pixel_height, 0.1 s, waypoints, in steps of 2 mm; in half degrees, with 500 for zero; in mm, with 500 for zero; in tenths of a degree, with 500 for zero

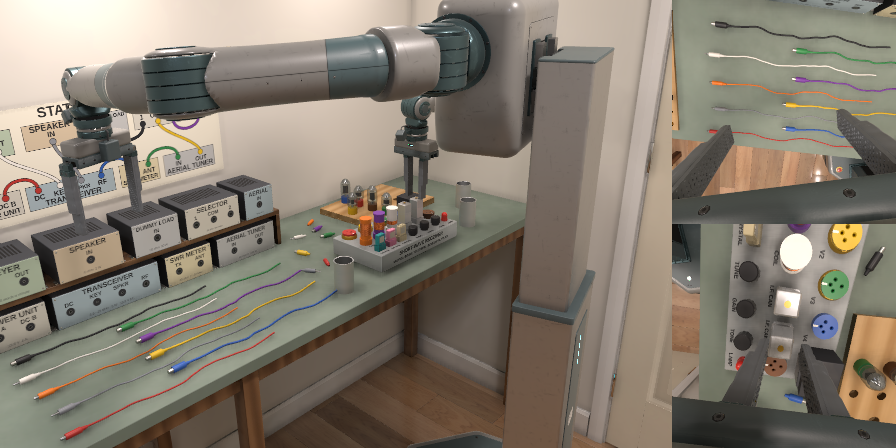R 216 613 1751, 0 100 0, -70 0 72, 38. L -466 434 1156, 0 100 0, 51 0 86, 128. Base. Camera 1577, -1 37 93, 100 3 0

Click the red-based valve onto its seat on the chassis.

R409183493500501500500 L109216571500500500500 B500500500
